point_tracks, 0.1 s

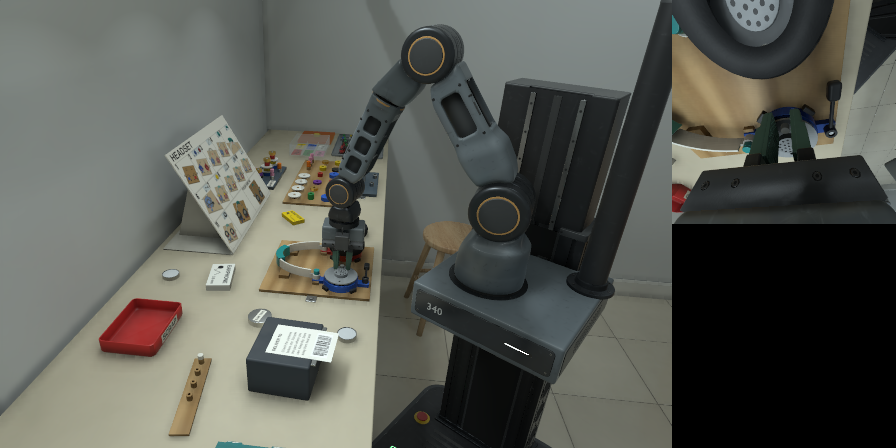R 16 91 1132, -3 90 44, 99 7 -9, 18. Base. Camera 621, 3 -90 -44
0: (343.3, 215.6, 1.079)
1: (333.8, 260.1, 1.134)
2: (349.4, 261.3, 1.130)
base: (0.000, 0.000, 0.000)

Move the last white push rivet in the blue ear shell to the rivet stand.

0: (343.3, 215.5, 1.079)
1: (337.0, 260.3, 1.133)
2: (346.0, 261.0, 1.131)
